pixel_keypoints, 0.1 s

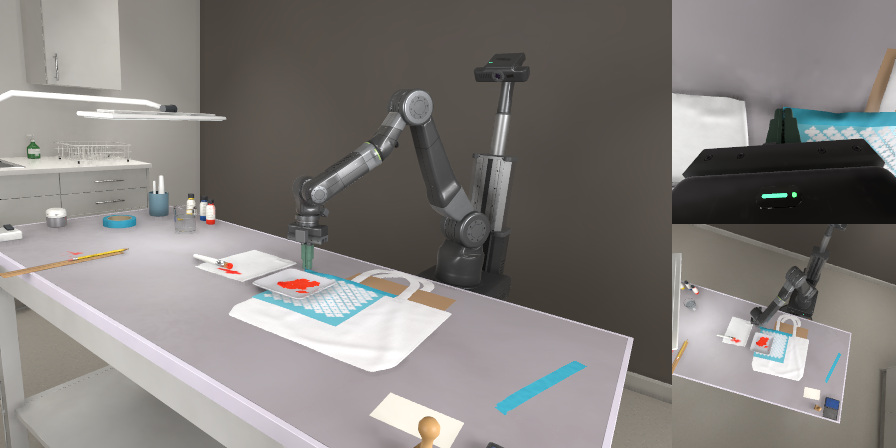R -84 120 1336, -2 98 22, 90 11 -42, 2. Camera 450, 7 -97 -23

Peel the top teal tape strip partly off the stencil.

R472500500470558498473559501
